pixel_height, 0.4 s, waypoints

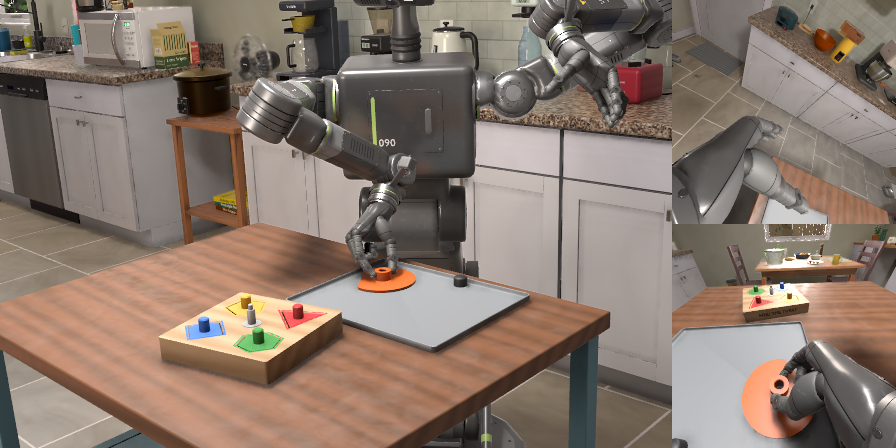R 52 568 1583, 26 80 -54, -90 0 -43, 14, tips 15 24 124, 15 64 125, 7 43 69, -10 40 62, -21 40 56. L 407 255 1505, -42 53 -74, -90 -36 25, 96, tips 15 12 123, 21 -106 124, 4 -106 125, -13 -107 122, -28 -104 102. Base. Camera 595, -2 29 96, 100 6 0

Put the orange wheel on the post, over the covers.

R375248069500502500486t501518496i502483495m500500496r500501496l500500497 L583099340500500500500 B500500500
